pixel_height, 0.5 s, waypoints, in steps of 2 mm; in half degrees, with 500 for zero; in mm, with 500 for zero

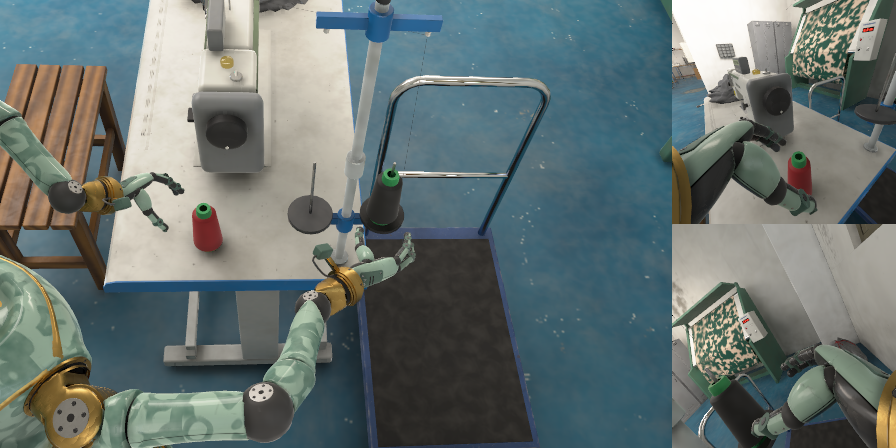R 159 917 588, 14 24 96, 99 0 -14, 69, tips 13 -2 104, 18 80 106, 3 80 106. L -225 988 674, 62 78 -11, -17 0 -99, 72, tips 13 3 104, 18 -81 105, 3 -82 105. Camera 1941, 7 83 55, 100 -8 0

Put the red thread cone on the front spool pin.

R383235512500500500499t500500500i500500500m500500500 L184201457497472438500t500500500m500500500
